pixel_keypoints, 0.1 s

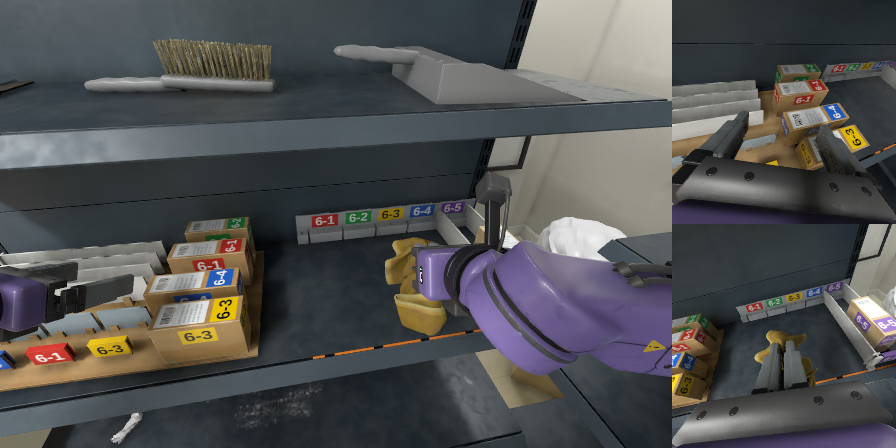R 129 42 430, -8 -8 99, 100 -5 7, 9. L -356 81 451, 22 -4 97, 97 15 -21, 94. Base. Head 0 34. Camera 1399, 0 -82 -57

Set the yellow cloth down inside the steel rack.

R634574499582544500599542499 L153615500 B500500485
